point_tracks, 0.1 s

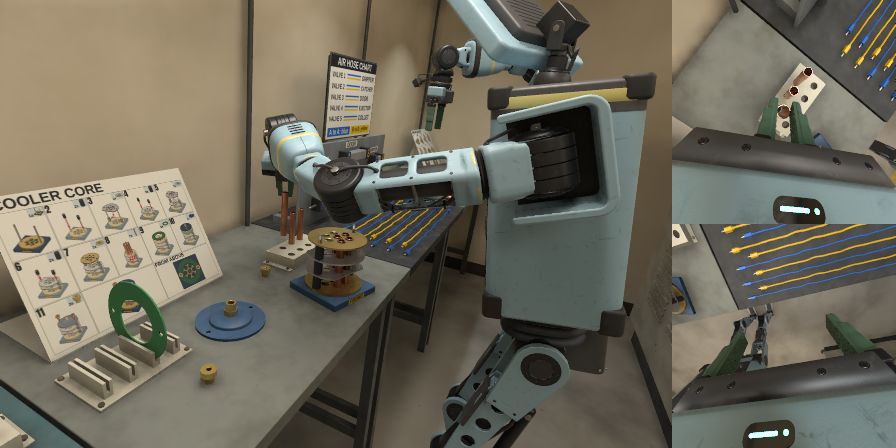R 320 -321 1296, -9 94 32, 46 -25 85, 110. L -143 -93 1115, -6 66 75, 99 10 -1, 18. Base. Camera 493, 9 -94 -32
0: (438.9, 86.8, 1.257)
1: (427.5, 126.1, 1.240)
2: (437.2, 124.5, 1.351)
10: (282.7, 157.0, 1.025)
11: (291.1, 190.9, 1.115)
12: (277.9, 189.6, 1.115)
base: (0.000, 0.000, 0.000)

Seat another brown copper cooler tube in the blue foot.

0: (438.9, 86.8, 1.257)
1: (427.4, 126.1, 1.240)
2: (437.1, 124.6, 1.351)
10: (284.7, 137.9, 1.003)
11: (291.5, 173.9, 1.093)
12: (281.2, 172.9, 1.094)
